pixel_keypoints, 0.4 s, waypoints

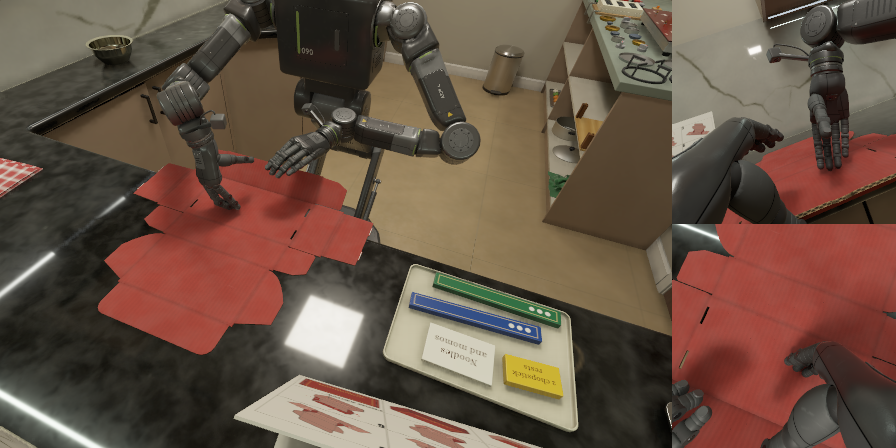R -228 -100 881, 54 20 82, -30 95 -4, 96, tips 15 -12 123, 21 106 124, 4 106 125, -12 105 122, -28 104 102. L -138 -130 902, -63 76 12, 22 3 97, 96, tips 15 18 121, 21 -106 124, 4 -106 125, -13 -107 122, -28 -104 102. Base. Camera 621, 4 -71 -71

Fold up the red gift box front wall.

R365418510413406507400473511t500500500i500500500m500499500r493509497 L461366415445424449424432458t500489504i500500500m500500500 B500500500
